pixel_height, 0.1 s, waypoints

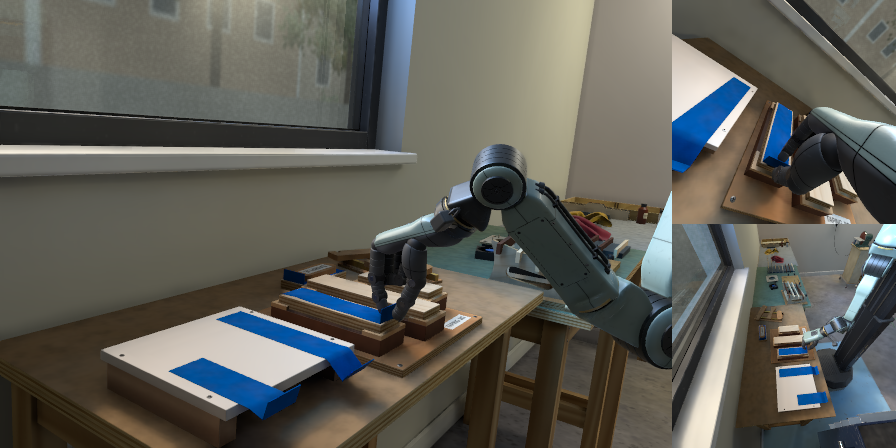R 107 271 837, -6 100 6, -70 -9 71, 1, tips 20 41 149, 22 70 150, 8 53 78, -13 50 70. Base. Camera 304, 1 18 98, 100 -8 0

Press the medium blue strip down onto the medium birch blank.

R391306032497496497502t500499500i500502501m500500507r500499509 B500500500
